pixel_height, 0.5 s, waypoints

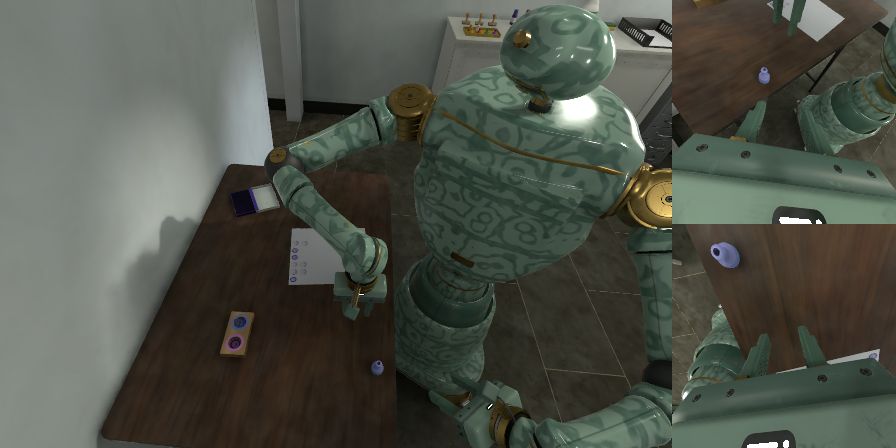R 69 746 412, 0 100 -1, -100 0 4, 40. L 233 704 223, -44 64 63, 82 1 57, 50. Base. Camera 816, 2 73 68, 100 -3 0

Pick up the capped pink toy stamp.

R324248075501516499500 L446388112500500500500 B500500500
